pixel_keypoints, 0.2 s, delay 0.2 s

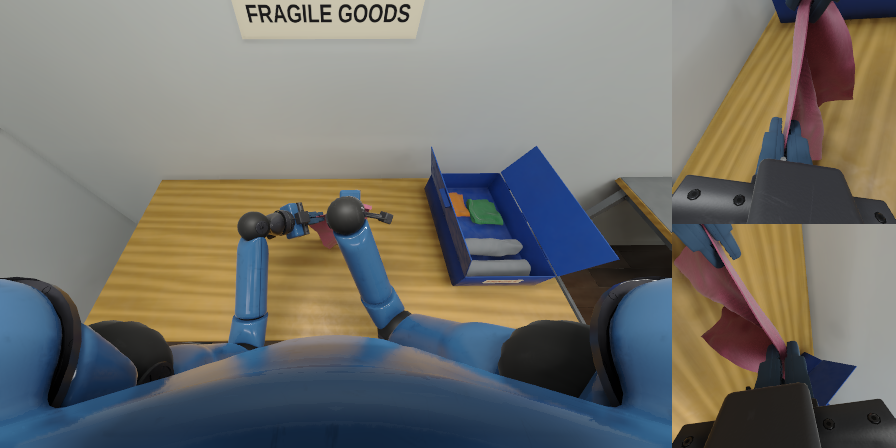R 49 -53 657, 14 -16 98, 0 -99 -16, 8. L -56 -21 716, 65 -13 75, 26 96 -6, 7. Base. Head 0 58. Camera 830, 0 -53 -85

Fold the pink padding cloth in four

R518478520519477516519468518 L455485456480490486479473482 B500500500
